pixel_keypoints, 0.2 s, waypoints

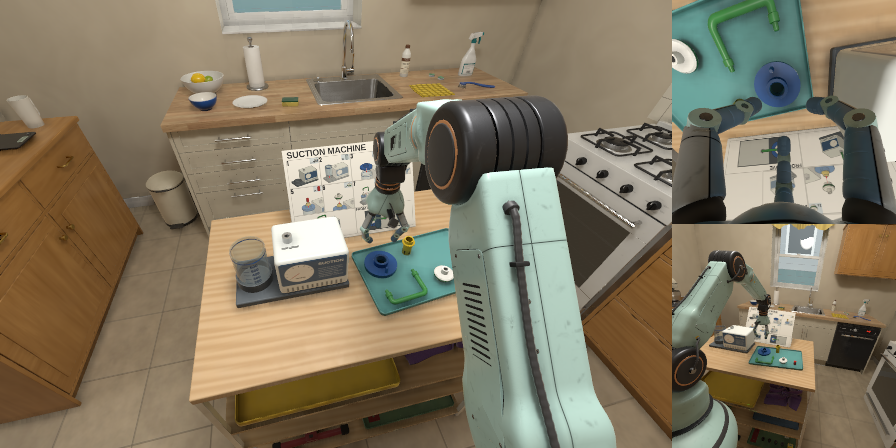R 122 24 805, 0 74 67, -90 -29 32, 58, tips 0 -37 147, 32 19 147, -32 18 146. Base. Camera 704, 0 -74 -67

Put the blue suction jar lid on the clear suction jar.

R550479541560534537531521538t500500500i500500500m500500500 B500500500
